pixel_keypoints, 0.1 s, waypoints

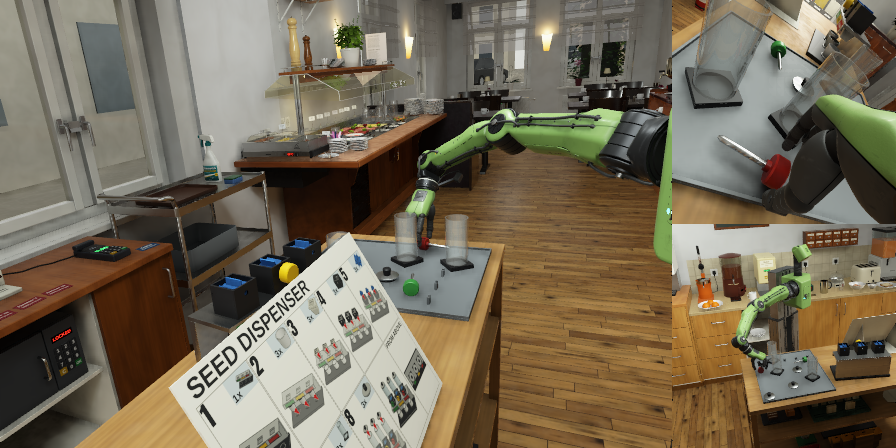R 254 41 1371, 9 95 29, -57 29 -77, 33, tips 15 13 124, 15 80 126, 6 43 75, -10 40 66. Base. Camera 519, -8 -95 -30

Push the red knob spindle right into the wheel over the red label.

R586464501590520503582529503t500500500i499500500m500500500r500500499 B500500499
